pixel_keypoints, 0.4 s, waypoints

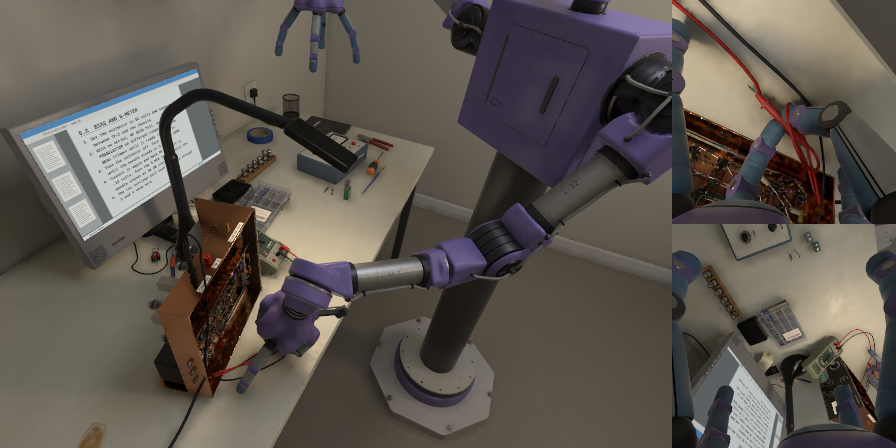R -51 -479 1046, -7 77 64, -6 63 -77, 195, tips 0 -110 179, 109 0 179, 0 109 179, -109 0 179. L -136 270 840, -34 62 71, 81 57 -11, 3, tips 0 11 178, 118 0 176, 0 -12 178, -116 0 177. Camera 1526, 7 -77 -64

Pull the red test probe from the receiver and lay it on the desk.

R480174501481234500475263496 L453642500442680500436673500t500486491i504500498m500521486r496500498
